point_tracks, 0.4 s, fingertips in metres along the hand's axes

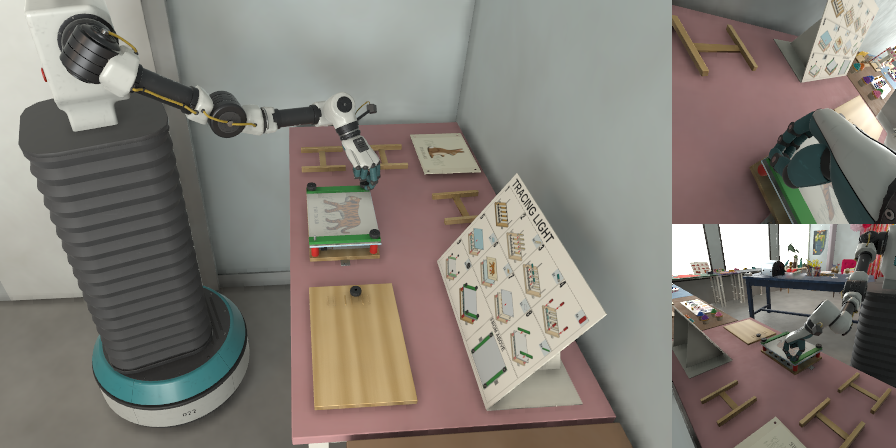R 86 -117 1478, 0 78 62, 61 49 -62, 0, tips 28 48 118, 23 58 124, 6 62 124, -11 43 56, -22 42 51. Base. Camera 906, 1 -78 -62
0: (366.8, 144.4, 1.403)
1: (363.0, 180.0, 1.484)
2: (367.6, 183.1, 1.471)
3 thumb: (0.028, 0.048, 0.118)
4 index: (0.023, 0.058, 0.124)
5 middle: (0.006, 0.062, 0.124)
6 ring: (-0.011, 0.043, 0.056)
7 little: (-0.022, 0.042, 0.051)
base: (0.000, 0.000, 0.000)

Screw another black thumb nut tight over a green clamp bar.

0: (364.9, 144.5, 1.403)
1: (354.9, 179.5, 1.486)
2: (371.3, 183.6, 1.470)
3 thumb: (0.016, 0.021, 0.124)
4 index: (0.024, 0.067, 0.125)
5 middle: (0.007, 0.070, 0.125)
6 ring: (-0.011, 0.042, 0.059)
7 little: (-0.021, 0.040, 0.053)
